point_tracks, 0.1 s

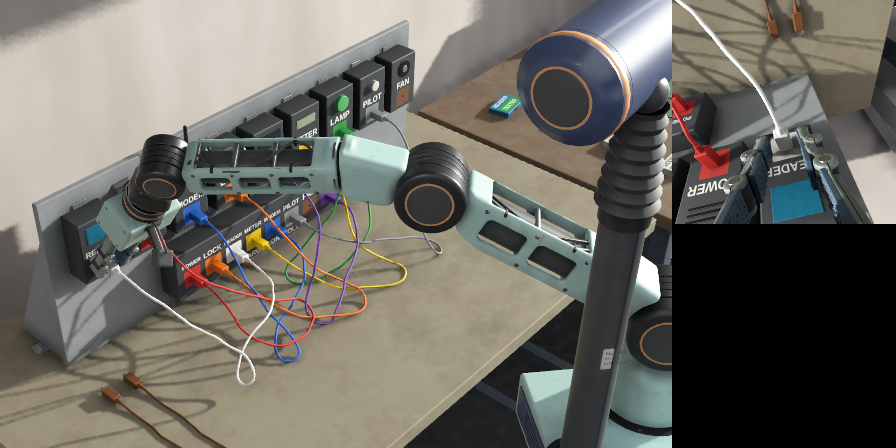R -340 53 1628, -41 46 79, -68 43 -60, 32. Base. Camera 1209, 0 -81 -58
0: (131.7, 222.1, 1.533)
1: (124.8, 250.5, 1.644)
2: (97.5, 265.9, 1.613)
base: (0.000, 0.000, 0.000)

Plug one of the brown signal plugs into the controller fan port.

0: (137.0, 218.0, 1.514)
1: (130.2, 247.8, 1.625)
2: (102.6, 263.3, 1.594)
